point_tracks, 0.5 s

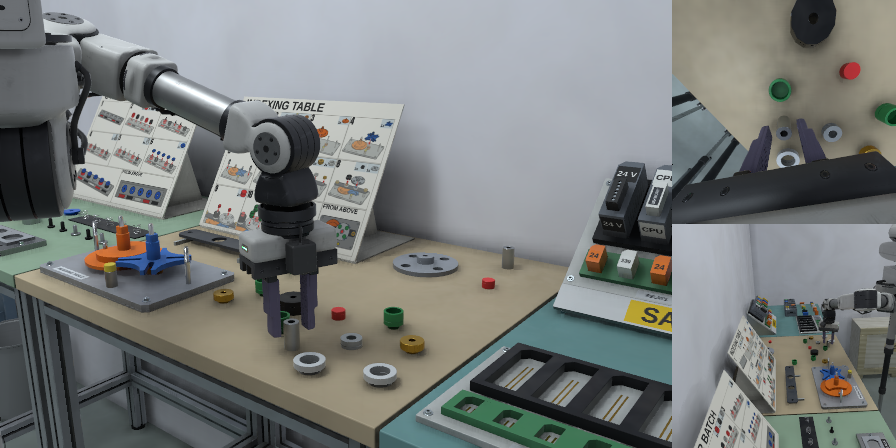R -56 123 829, 2 96 26, 87 -14 47, 36. Base. Camera 368, -2 -97 -26
0: (286.9, 228.9, 0.797)
1: (269.9, 325.8, 0.816)
2: (310.1, 316.4, 0.842)
base: (0.000, 0.000, 0.000)

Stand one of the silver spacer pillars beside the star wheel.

0: (286.9, 234.5, 0.799)
1: (279.7, 328.9, 0.823)
2: (301.0, 323.7, 0.837)
